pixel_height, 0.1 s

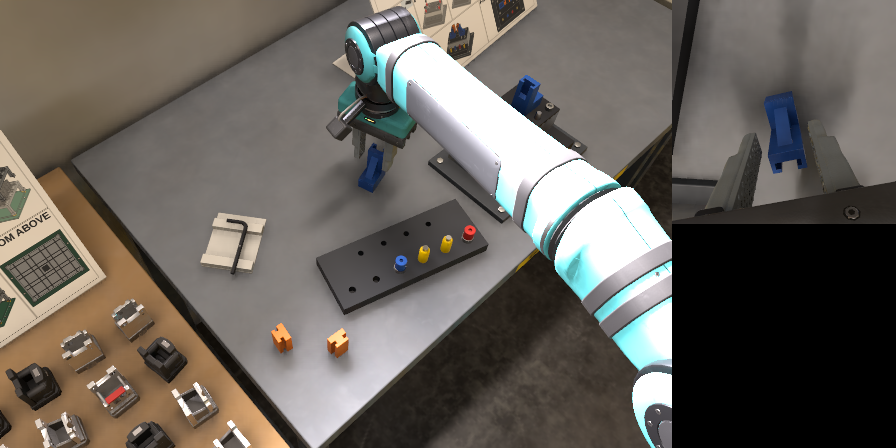R 63 758 619, 0 100 0, -86 0 51, 40. Camera 823, 0 84 54, 100 0 0

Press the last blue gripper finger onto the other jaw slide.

R372162047500500500500
